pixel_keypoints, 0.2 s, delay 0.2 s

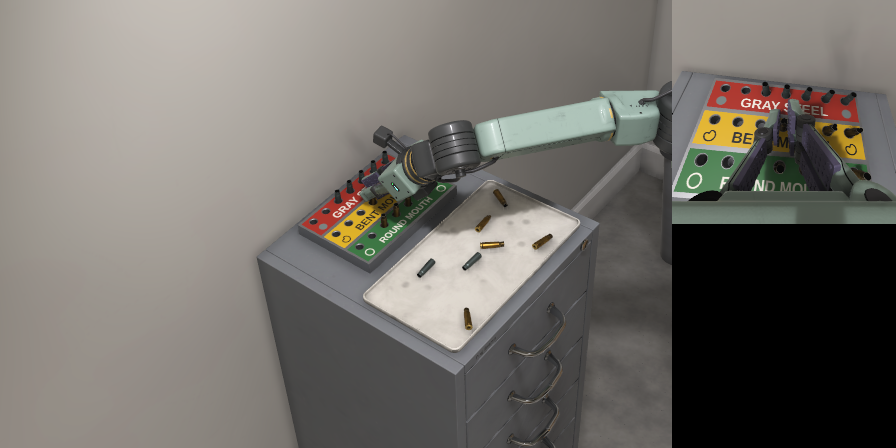R 62 -58 1760, -47 23 85, 59 -64 50, 9. Base. Camera 1998, -10 -73 -68

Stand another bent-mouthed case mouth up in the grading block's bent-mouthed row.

R572421501528461500542439503 B500500500
